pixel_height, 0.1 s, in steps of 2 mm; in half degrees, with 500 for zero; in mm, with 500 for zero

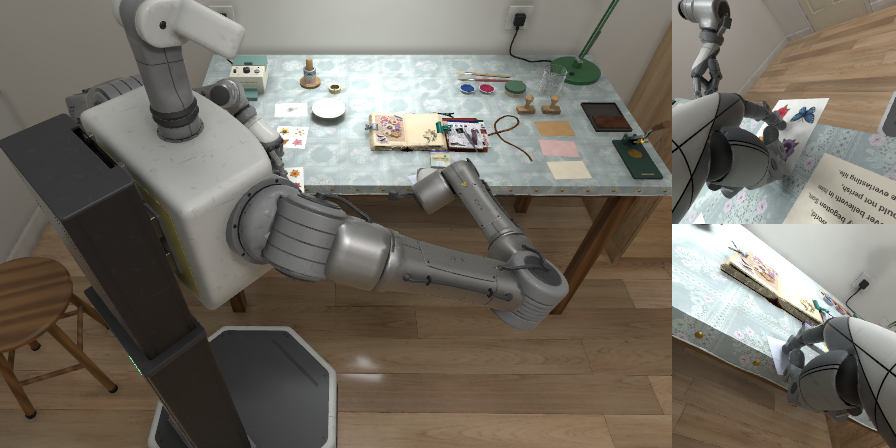R 225 923 914, 5 97 23, 21 -23 95, 0, tips 27 86 102, 31 119 131, 6 43 70, -11 40 63. L -189 916 1031, 12 99 -8, -81 14 57, 0, tips 27 -85 101, 31 -118 131, 6 -44 70, -10 -41 64. Camera 1666, 0 75 67, 100 0 0

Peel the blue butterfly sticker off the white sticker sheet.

R421198372499500500500t500499501i500498501m500499499r500500500 L270168375t500501501i500501500m501500499r500500500
